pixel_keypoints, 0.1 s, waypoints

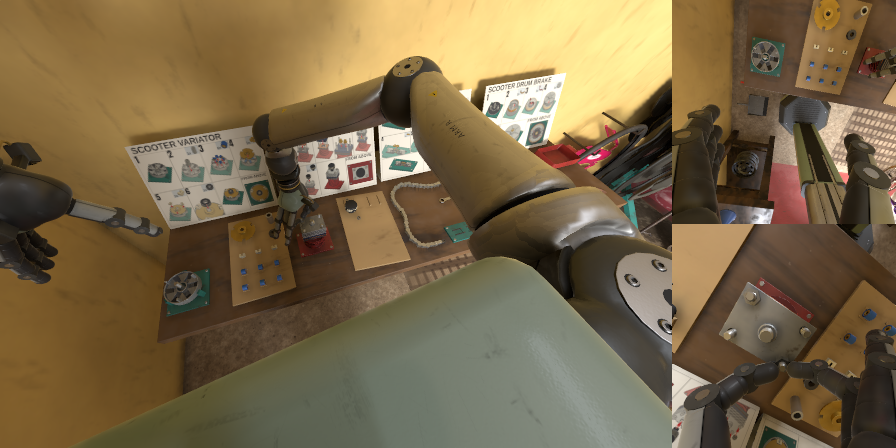R -113 -12 730, 8 62 78, -58 66 -47, 7, tips 0 -14 129, 23 88 140, 0 10 130, -23 89 139. L -370 33 352, 0 55 84, 92 -33 21, 126, tips 0 76 145, 23 -74 147, 0 -74 147, -23 -74 147. Base. Head -23 57. Camera 736, 0 -54 -84

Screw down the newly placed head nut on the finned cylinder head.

R456452502467492495461494509t500503499i500499500m500495498r500498501 L168455500314507500207556500 B500500500 E505499
